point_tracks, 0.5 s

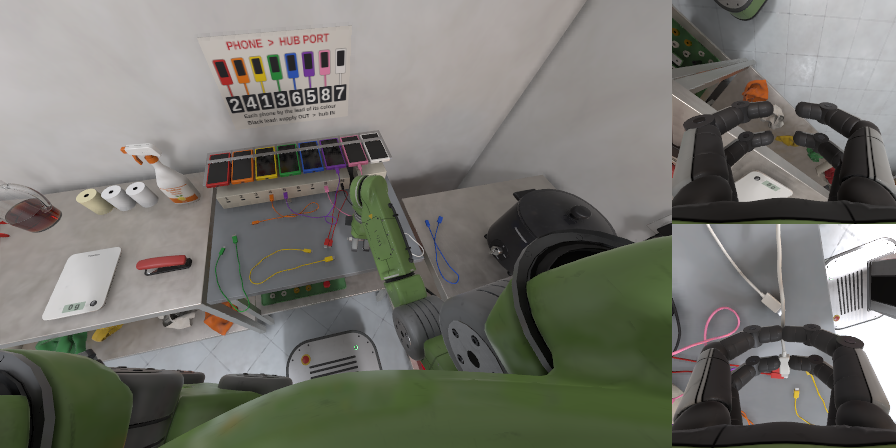R 80 58 751, 0 53 85, -11 84 -53, 0, tips 19 -7 130, 18 4 129, -18 12 129, -18 -12 129. L -572 368 514, 0 53 85, -55 71 -44, 21, tips 18 18 131, 18 -18 130, -18 -19 130, -18 19 131. Base. Camera 735, 0 -53 -85
0: (362.5, 220.8, 0.649)
1: (359.0, 237.6, 0.756)
2: (358.7, 242.8, 0.745)
3: (0.019, -0.007, 0.130)
4: (0.018, 0.004, 0.129)
5: (-0.018, 0.012, 0.129)
6: (-0.018, -0.012, 0.129)
10: (24.1, 388.7, 0.412)
11: (76.2, 392.8, 0.505)
12: (94.7, 374.4, 0.523)
13: (0.018, 0.018, 0.131)
14: (0.018, -0.018, 0.130)
15: (-0.018, -0.019, 0.130)
16: (-0.018, 0.019, 0.131)
base: (0.000, 0.000, 0.000)

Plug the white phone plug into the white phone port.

0: (355.3, 236.0, 0.676)
1: (352.2, 250.0, 0.783)
2: (352.9, 255.2, 0.773)
3: (0.019, 0.015, 0.110)
4: (0.018, -0.027, 0.099)
5: (-0.018, -0.021, 0.101)
6: (-0.018, 0.021, 0.101)
10: (24.1, 388.8, 0.412)
11: (76.4, 392.7, 0.505)
12: (94.7, 374.6, 0.523)
13: (0.018, 0.018, 0.130)
